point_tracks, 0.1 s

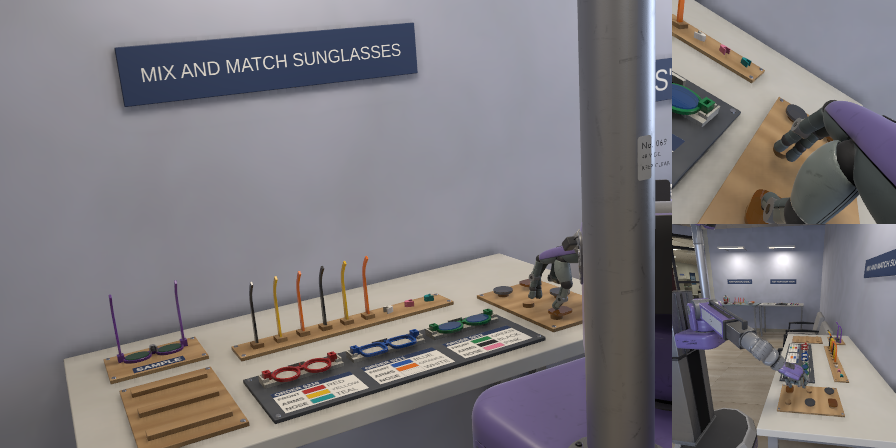R 424 149 1395, -13 96 26, -42 -29 86, 43, tips 12 19 121, 24 77 123, 6 77 123, -8 31 78, -18 33 70. Base. Camera 534, -10 -97 -22
0: (557.7, 240.4, 1.364)
1: (555.6, 302.9, 1.368)
2: (534.5, 291.0, 1.422)
3: (0.012, 0.019, 0.121)
4: (0.024, 0.077, 0.123)
5: (0.006, 0.077, 0.123)
6: (-0.008, 0.031, 0.078)
7: (-0.018, 0.033, 0.070)
base: (0.000, 0.000, 0.000)

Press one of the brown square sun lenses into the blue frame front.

0: (555.9, 242.4, 1.364)
1: (553.4, 305.0, 1.368)
2: (531.9, 292.5, 1.424)
3: (0.016, 0.018, 0.123)
6: (-0.008, 0.030, 0.077)
